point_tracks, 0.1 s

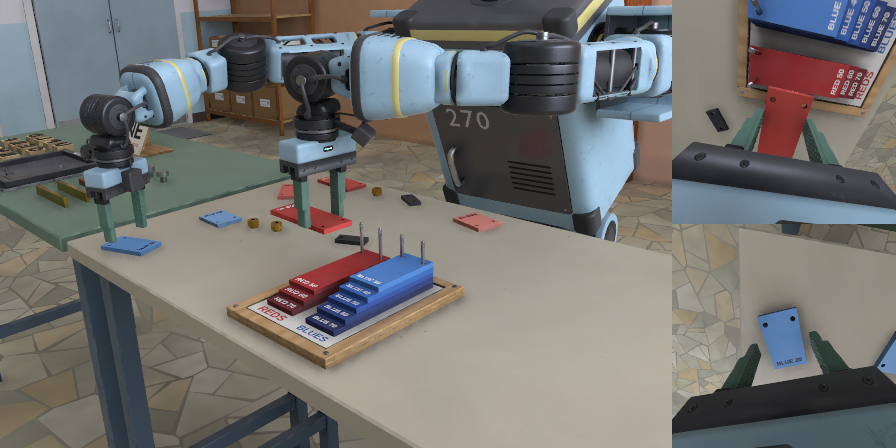R -384 7 1216, 4 94 35, 44 -33 83, 69. L -23 -15 1021, 4 94 33, -76 24 -60, 55. Base. Camera 434, -5 -94 -33
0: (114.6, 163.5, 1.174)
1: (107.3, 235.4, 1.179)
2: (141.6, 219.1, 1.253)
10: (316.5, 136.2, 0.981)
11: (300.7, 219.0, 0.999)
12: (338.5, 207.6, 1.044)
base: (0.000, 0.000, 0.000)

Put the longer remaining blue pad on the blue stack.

0: (114.7, 163.9, 1.174)
1: (107.5, 235.8, 1.179)
2: (141.7, 219.3, 1.253)
10: (322.2, 136.7, 0.971)
11: (316.6, 220.6, 0.987)
12: (334.7, 208.4, 1.037)
